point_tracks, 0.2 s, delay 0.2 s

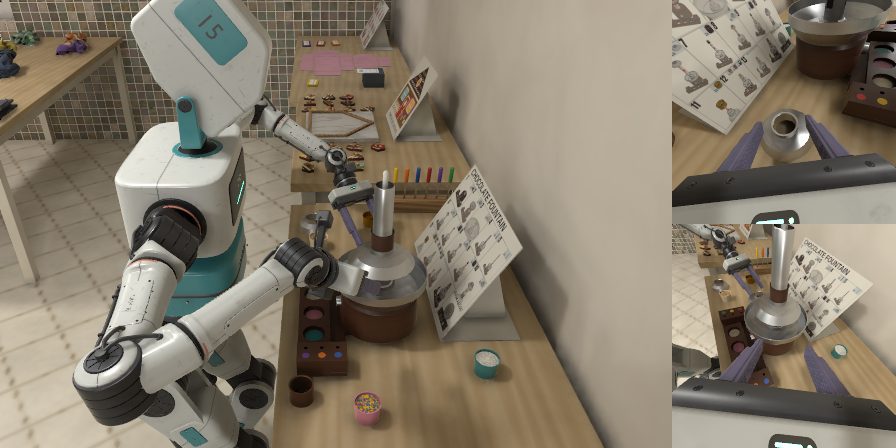R 38 113 1084, 37 21 90, 87 25 -42, 77. L 103 38 1593, 40 88 -23, -85 27 -45, 78. Base. Camera 910, 0 -86 -51
0: (331.1, 272.8, 0.976)
1: (332.8, 273.3, 1.105)
2: (376.6, 287.9, 1.064)
10: (353.6, 199.9, 1.621)
11: (356.6, 241.1, 1.571)
12: (384.5, 231.6, 1.615)
base: (0.000, 0.000, 0.000)

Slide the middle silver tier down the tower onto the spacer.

0: (331.0, 272.8, 0.976)
1: (332.7, 273.3, 1.105)
2: (376.5, 287.9, 1.064)
10: (356.2, 205.8, 1.617)
11: (359.3, 247.4, 1.567)
12: (387.2, 237.6, 1.612)
